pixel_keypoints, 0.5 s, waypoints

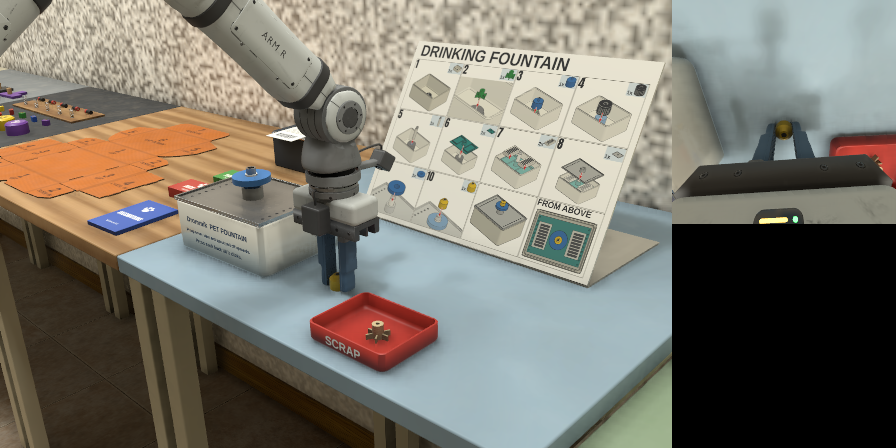R 3 72 989, 5 93 37, 72 22 -66, 23. Camera 444, -6 -93 -37

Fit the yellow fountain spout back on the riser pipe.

R478371501478499493489504508
